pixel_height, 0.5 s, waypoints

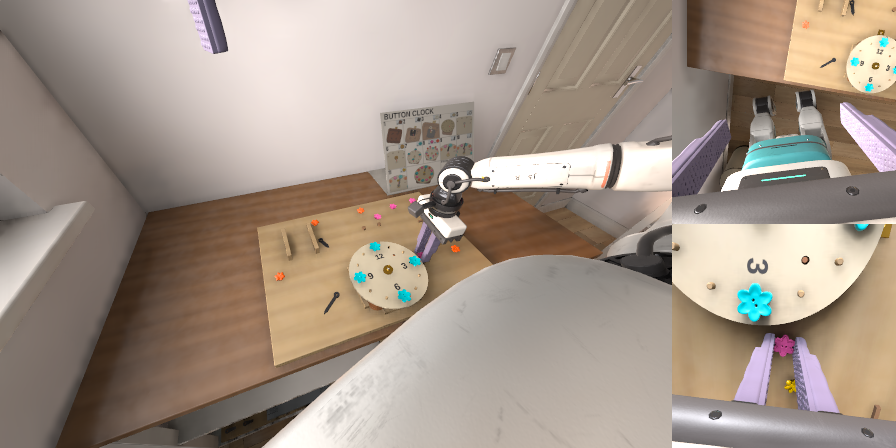R 247 507 399, 0 100 0, -26 0 97, 22. L -139 11 152, 0 100 0, 80 0 60, 128. Base. Camera 541, 0 70 72, 100 0 0

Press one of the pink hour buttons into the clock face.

R424247065500500500492 B500500500
